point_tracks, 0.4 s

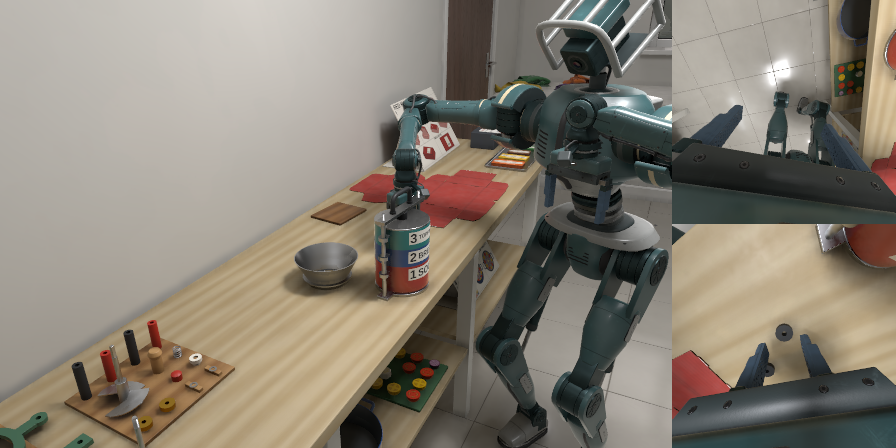R 203 13 1596, 5 91 40, -73 31 -61, 45. L 505 -32 1163, 5 91 40, -55 -31 77, 110. Base. Camera 1526, -5 -91 -40
0: (404.4, 188.8, 1.547)
1: (411.6, 224.0, 1.615)
2: (397.0, 231.0, 1.576)
10: (579.8, 153.6, 1.114)
11: (546.5, 199.6, 1.213)
12: (600.9, 217.2, 1.112)
base: (0.000, 0.000, 0.000)

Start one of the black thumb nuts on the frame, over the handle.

0: (404.7, 196.0, 1.555)
1: (411.8, 230.7, 1.623)
2: (397.3, 237.8, 1.584)
10: (579.7, 153.6, 1.114)
11: (546.4, 199.6, 1.213)
12: (600.9, 217.3, 1.112)
